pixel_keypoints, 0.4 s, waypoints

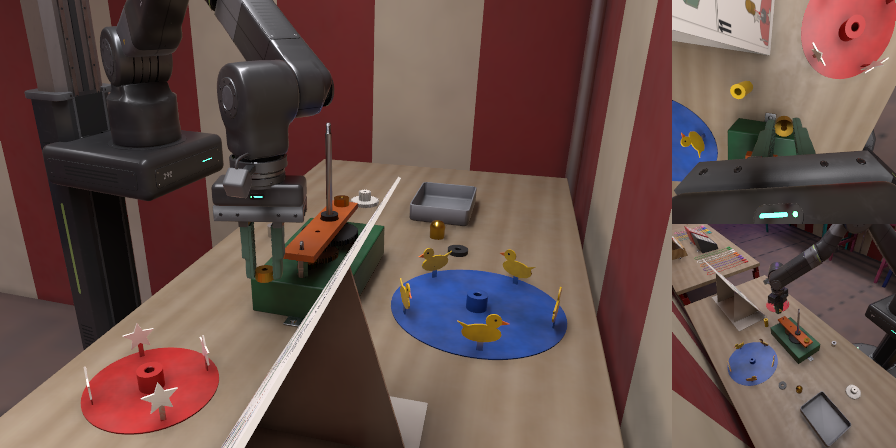R -94 57 733, 0 93 37, -100 -2 5, 24. Base. Camera 426, -1 -93 -38

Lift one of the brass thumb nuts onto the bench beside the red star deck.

R407517502421644500407641504 B500501500
